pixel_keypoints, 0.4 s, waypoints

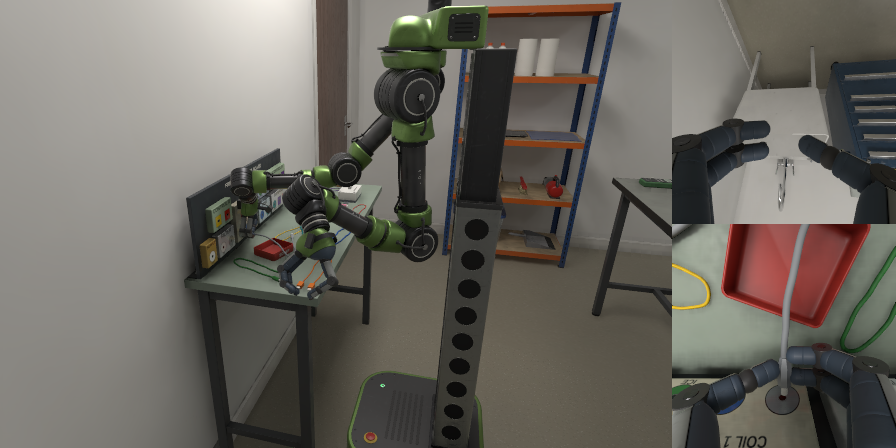R -308 43 1577, -5 92 38, -16 37 -91, 6, tips 0 -12 127, 12 11 130, -12 11 130. L -75 156 933, -28 94 -20, 89 18 -41, 26, tips 0 22 130, 12 -21 131, -12 -21 131. Base. Camera 1544, 0 -93 -37

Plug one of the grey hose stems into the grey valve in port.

R412470502414514499413516505t500510493i500492495m500490494 L480528500475612499454603501t500500500i500500500m500500500 B500500500
